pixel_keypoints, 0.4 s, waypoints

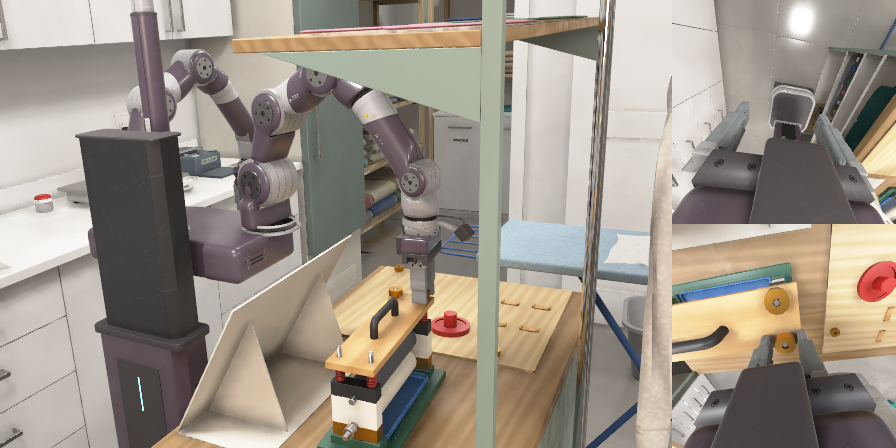R 167 131 1289, 6 96 28, 41 -28 87, 37. L -239 -44 1996, 4 96 28, 88 10 -47, 94. Base. Camera 693, -5 -96 -28

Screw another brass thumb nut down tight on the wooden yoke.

R583512500592609499578594501 L416417500435479500404474500 B500500500
